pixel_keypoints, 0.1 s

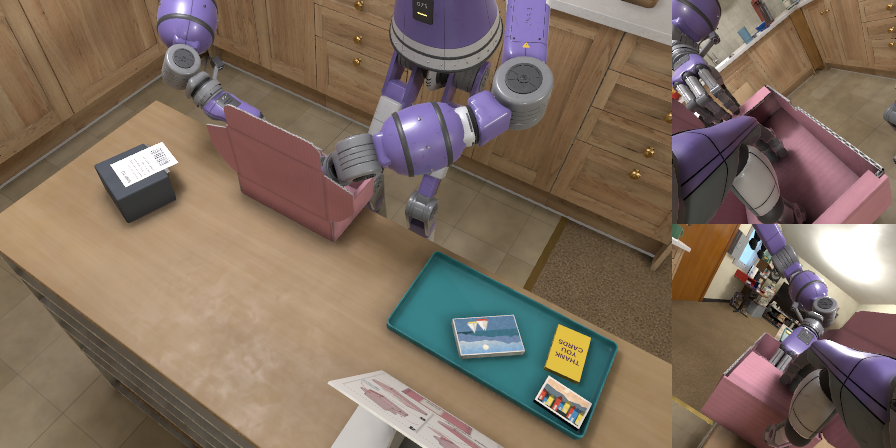R -157 -154 1121, 29 73 62, 78 19 -59, 54, tips 14 13 125, 21 82 126, 4 82 125, -12 82 122. L -27 -57 1122, 0 62 79, 72 54 -43, 65, tips 15 -8 124, 22 -88 125, 4 -88 125, -13 -89 122. Base. Camera 864, 0 -62 -79

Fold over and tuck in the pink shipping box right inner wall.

R403317499413389499437395503t501504500i500496500m501496500r500496500 L486404509504482506473449509t500502500i499500500m500500500r500500500 B500500500
